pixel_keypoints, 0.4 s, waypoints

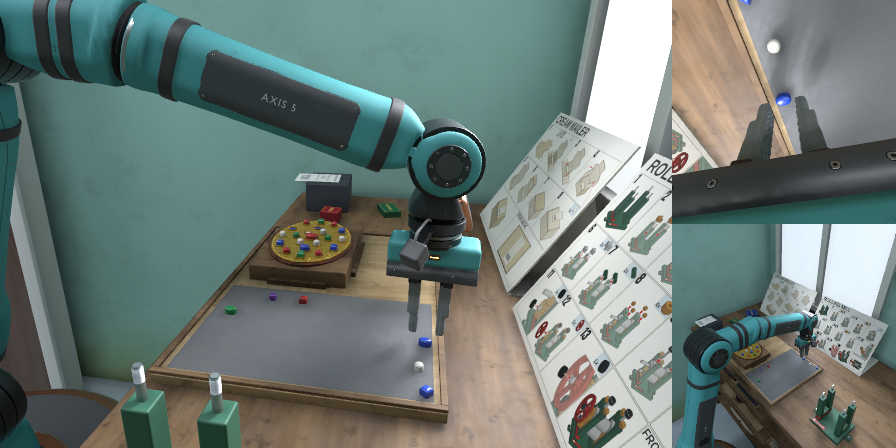R 122 132 620, -1 94 35, -97 -10 23, 24. Camera 389, 1 -94 -35

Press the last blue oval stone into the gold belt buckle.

R596537506605662506573655506
